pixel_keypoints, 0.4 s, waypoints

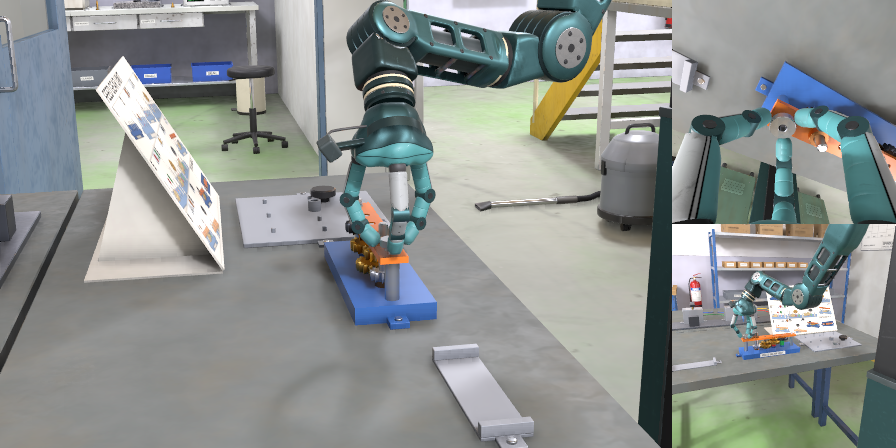R 66 15 1122, 2 96 28, -13 -27 95, 30, tips 0 -24 151, 19 11 151, -21 12 152. Camera 429, -2 -96 -28

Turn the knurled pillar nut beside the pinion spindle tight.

R553370499572522507535511492t500500501i502501501m499501500
